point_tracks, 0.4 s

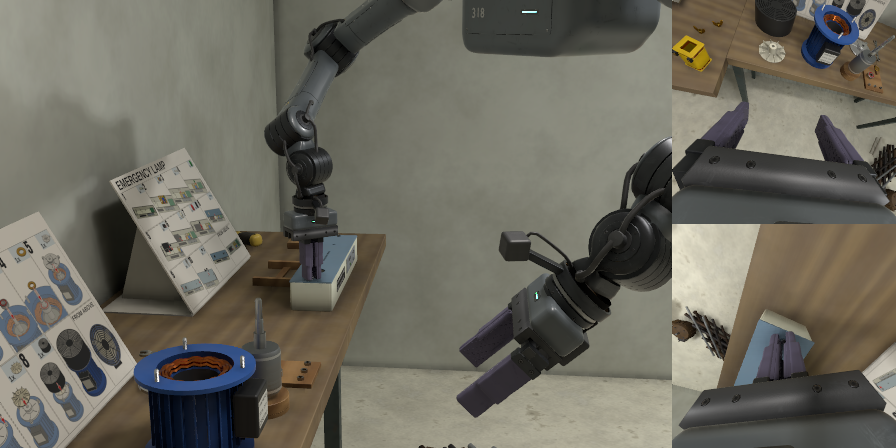R -48 94 1705, 1 97 23, -89 11 -43, 8. L 146 159 921, -69 64 35, 16 -33 93, 94. Base. Camera 1383, -2 -97 -23
0: (309.3, 211.1, 1.677)
1: (317.0, 270.2, 1.711)
2: (303.9, 272.2, 1.699)
10: (562.6, 304.7, 0.879)
11: (474.7, 348.5, 0.974)
12: (473.4, 402.1, 0.868)
base: (0.000, 0.000, 0.000)

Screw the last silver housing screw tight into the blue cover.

0: (309.4, 211.3, 1.677)
1: (315.7, 271.1, 1.706)
2: (305.4, 271.6, 1.703)
10: (562.5, 304.8, 0.879)
11: (474.6, 348.6, 0.974)
12: (473.3, 402.2, 0.868)
